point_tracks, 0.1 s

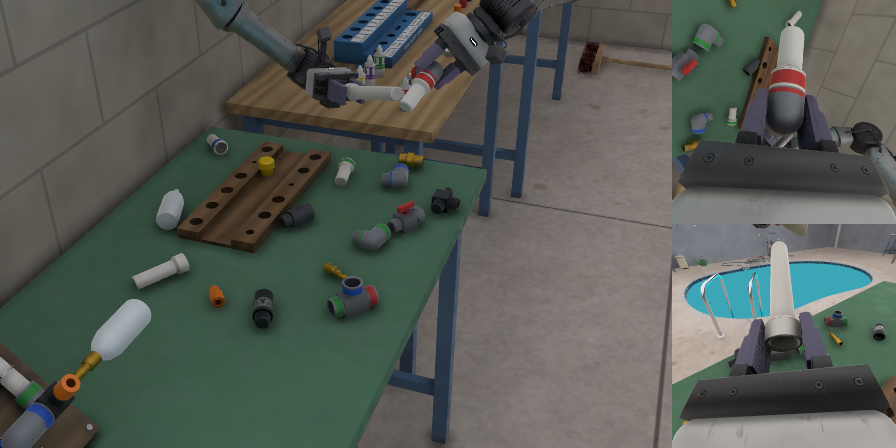R 30 -259 1673, 51 40 -76, -85 14 -50, 34. L 166 -266 1474, -75 64 14, -64 -67 -38, 34. Base. Camera 1730, -3 -84 -53
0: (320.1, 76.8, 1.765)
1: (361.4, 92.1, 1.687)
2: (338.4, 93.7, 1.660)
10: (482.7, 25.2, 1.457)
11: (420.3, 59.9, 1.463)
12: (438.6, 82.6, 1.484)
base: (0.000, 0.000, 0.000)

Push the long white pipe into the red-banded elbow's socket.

0: (331.2, 81.6, 1.760)
1: (366.7, 89.5, 1.667)
2: (358.2, 89.8, 1.657)
10: (482.9, 25.0, 1.457)
11: (426.3, 67.0, 1.469)
12: (433.1, 75.4, 1.477)
